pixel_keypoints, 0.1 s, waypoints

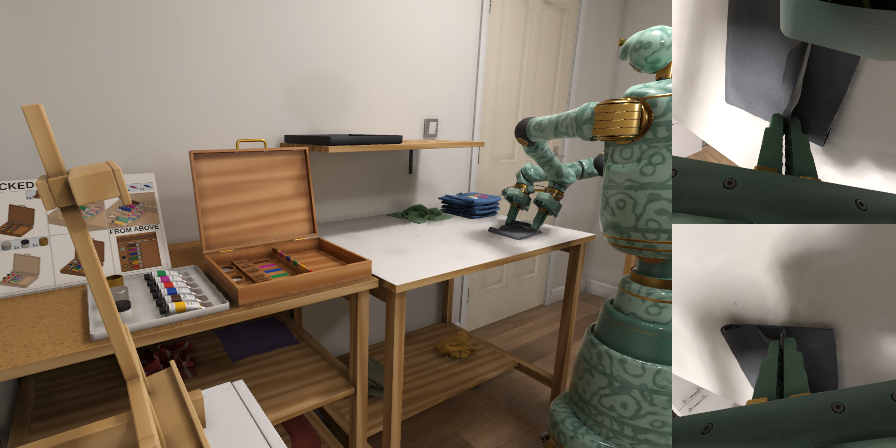R 685 -9 1620, -41 90 -13, 73 41 55, 3. L 743 12 1532, -49 87 -2, 72 42 55, 5. Base. Camera 397, 0 -97 -23

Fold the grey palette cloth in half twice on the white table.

R684457505672496507674498503 L714464505699506503698504507 B500499500
